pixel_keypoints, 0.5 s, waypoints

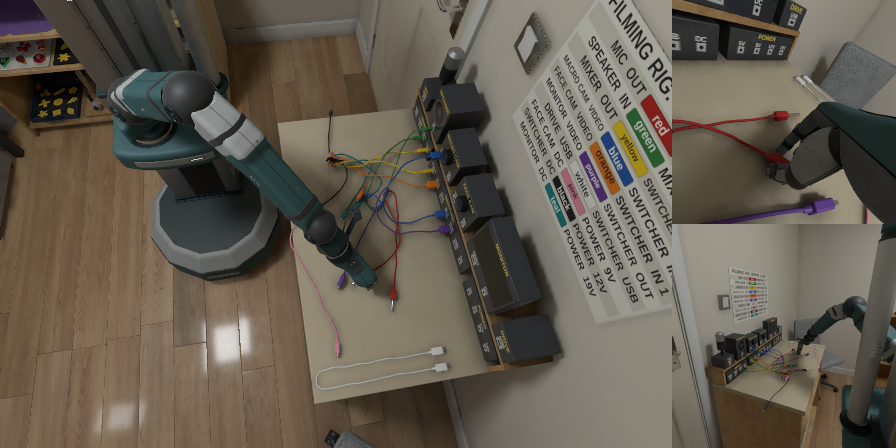R 80 131 1010, 19 22 96, 56 77 -29, 5, tips 15 32 124, 16 60 126, 6 44 74. Base. Camera 996, 4 -38 -92

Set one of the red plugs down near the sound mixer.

R524566501528570500531577502t502518494i503481493m500500497
